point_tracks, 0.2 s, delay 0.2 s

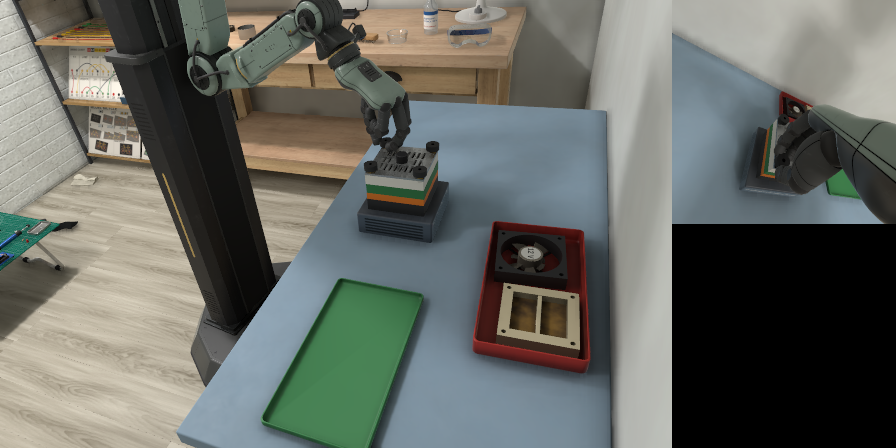R 99 -171 1004, 11 79 61, 75 34 -58, 14, tips 14 40 147, 31 72 149, 8 75 149, -13 50 70. Camera 623, -12 -79 -60
0: (381.1, 79.8, 0.932)
1: (377.8, 135.5, 1.014)
2: (391.5, 139.6, 0.994)
3: (0.014, 0.040, 0.147)
4: (0.031, 0.072, 0.149)
5: (0.008, 0.075, 0.149)
6: (-0.013, 0.050, 0.070)

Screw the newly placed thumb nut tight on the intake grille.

0: (381.0, 80.1, 0.930)
1: (382.3, 136.1, 1.010)
2: (386.9, 140.1, 0.994)
3: (0.028, 0.054, 0.144)
4: (0.029, 0.069, 0.148)
5: (0.007, 0.066, 0.146)
6: (-0.013, 0.051, 0.068)
